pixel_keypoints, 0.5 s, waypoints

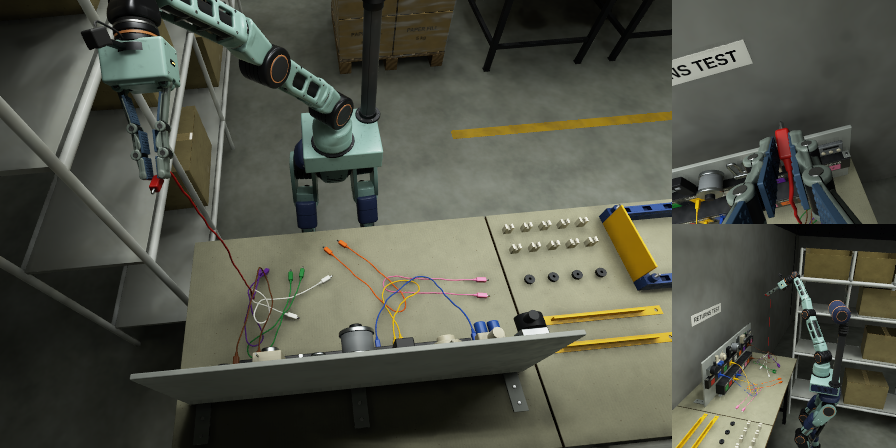R -282 -90 615, 9 99 8, -100 10 -2, 13. Base. Camera 1164, -3 -53 -85

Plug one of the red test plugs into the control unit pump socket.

R316291519328402485315404486 B500500500
